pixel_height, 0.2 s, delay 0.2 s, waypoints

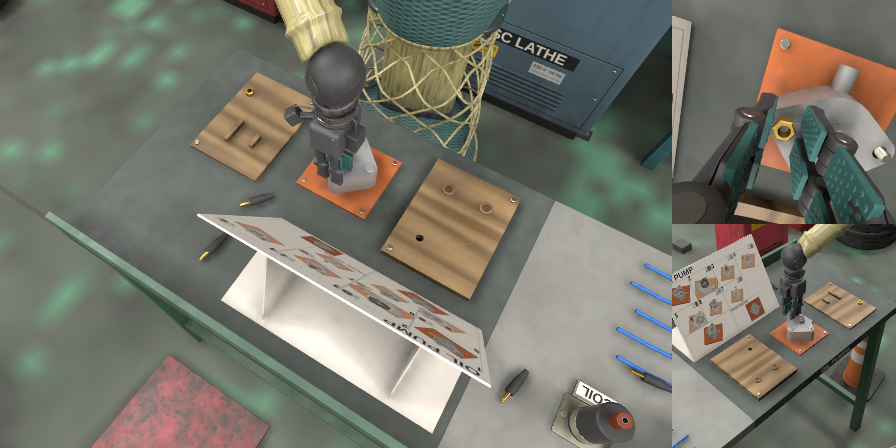R -1 739 491, 0 100 0, 51 0 86, 23. Camera 824, 0 89 45, 100 0 0

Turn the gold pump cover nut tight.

R334163093500488500498
